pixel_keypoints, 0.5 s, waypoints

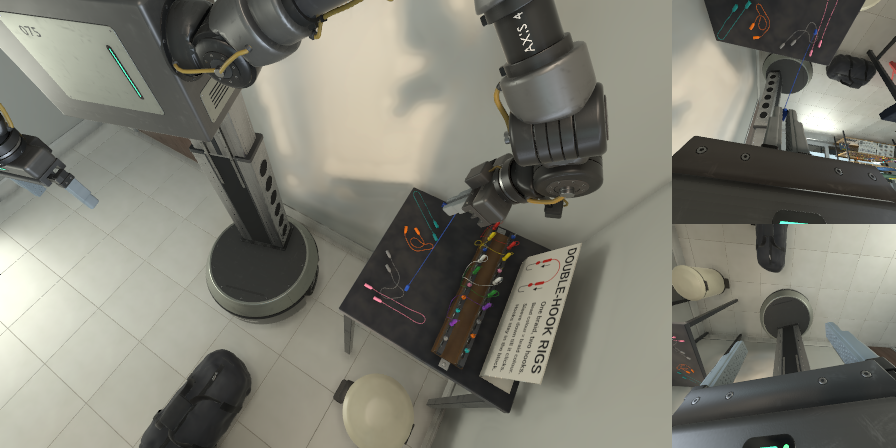R -518 -55 622, 3 49 87, -97 -21 15, 110. L 216 -33 605, -37 22 90, -55 73 -40, 7. Base. Camera 1689, -3 -49 -87

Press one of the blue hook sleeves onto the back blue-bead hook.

R172391500 L698403620644446602648435598
